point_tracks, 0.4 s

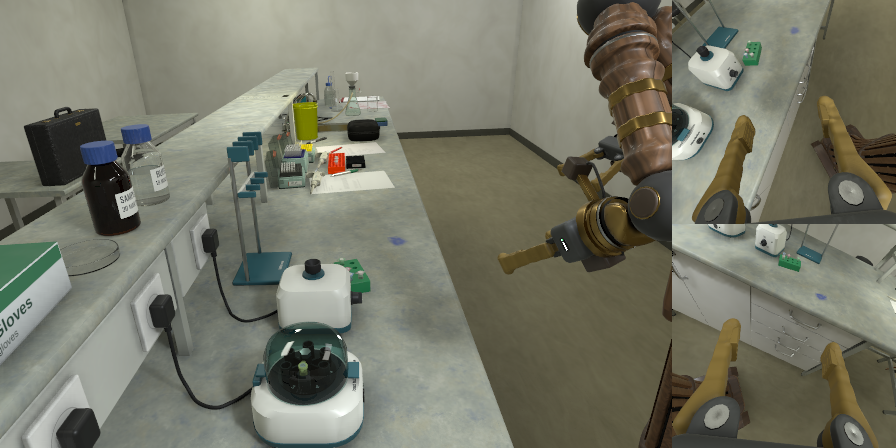R 557 -108 1046, -83 55 7, -19 -40 90, 100. L 285 39 658, -27 27 93, 88 -33 35, 79. Camera 533, -5 -92 -40
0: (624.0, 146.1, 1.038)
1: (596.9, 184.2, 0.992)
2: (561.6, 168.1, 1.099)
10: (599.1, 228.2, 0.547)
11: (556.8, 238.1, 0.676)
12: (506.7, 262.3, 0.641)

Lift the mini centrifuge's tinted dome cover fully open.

0: (623.9, 146.3, 1.038)
1: (596.8, 184.4, 0.992)
2: (561.5, 168.3, 1.099)
10: (564.4, 241.8, 0.543)
11: (501.2, 273.5, 0.648)
12: (483.7, 280.9, 0.626)
